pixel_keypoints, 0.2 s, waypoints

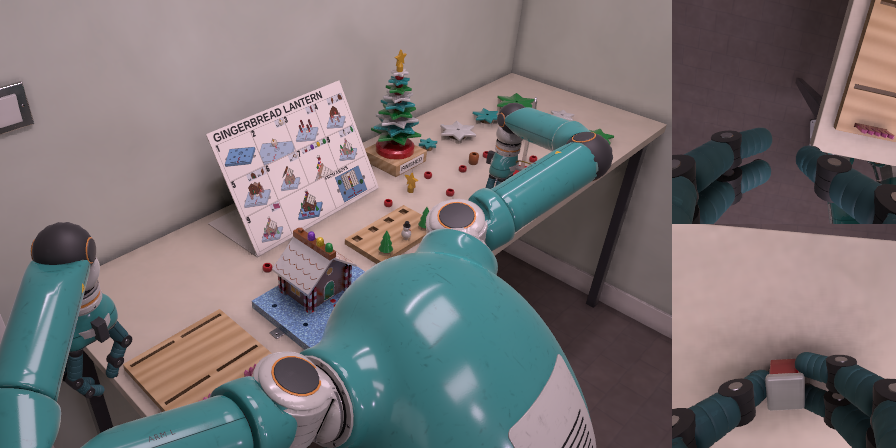R 409 -53 1655, -3 83 56, -63 42 -65, 13, tips 0 -15 145, 12 15 146, -12 14 146. L -342 222 951, -1 81 59, 60 -47 65, 15, tips 0 16 145, 12 -16 147, -12 -16 147. Base. Camera 937, 0 -82 -58

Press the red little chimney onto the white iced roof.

R667392490661453488657458493t500508497i500494498m500492497 L249637500278713501256738498t500500500i500500500m500500500 B500500500
